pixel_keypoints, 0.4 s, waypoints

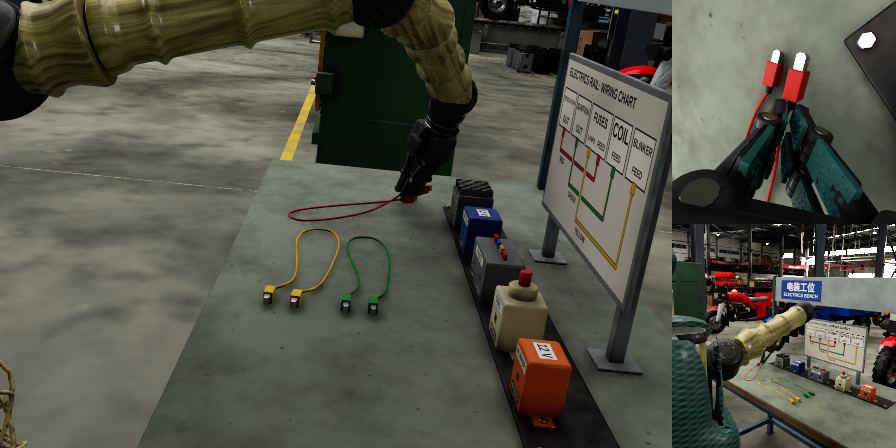R 155 -78 1626, -31 74 60, 48 67 -57, 7. Camera 477, 9 -94 -32

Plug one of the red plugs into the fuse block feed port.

R580358443570447425575451423
